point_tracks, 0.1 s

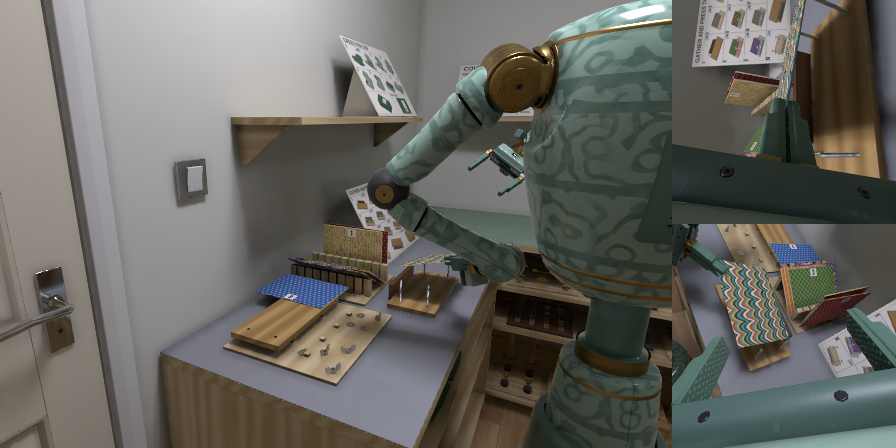R 453 -135 1217, -81 56 -17, -57 -68 47, 110. L 299 96 1063, -27 6 96, 15 99 -2, 1. Base. Camera 507, 0 -97 -25
0: (515.0, 156.7, 1.237)
1: (502.3, 191.9, 1.186)
2: (470.0, 164.9, 1.247)
10: (476.6, 260.7, 0.948)
11: (449.6, 263.4, 1.063)
12: (448.3, 255.5, 1.063)
base: (0.000, 0.000, 0.000)

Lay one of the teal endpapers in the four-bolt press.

0: (514.9, 156.7, 1.238)
1: (502.2, 191.9, 1.186)
2: (470.0, 164.9, 1.247)
10: (474.6, 268.6, 0.953)
11: (447.6, 270.3, 1.068)
12: (446.4, 262.8, 1.068)
